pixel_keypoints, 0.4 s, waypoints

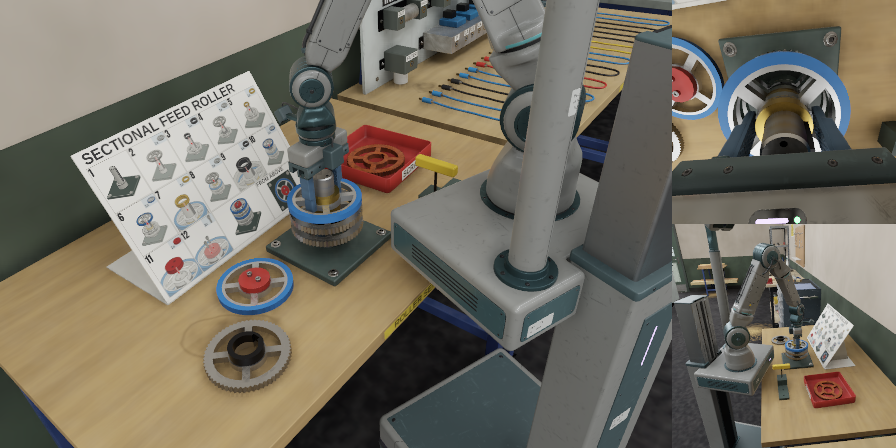R -23 -52 1029, 8 80 59, 64 -49 59, 61. Base. Camera 682, -7 -80 -59

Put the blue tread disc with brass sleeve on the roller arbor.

R480374502470477499502442506 B500500500
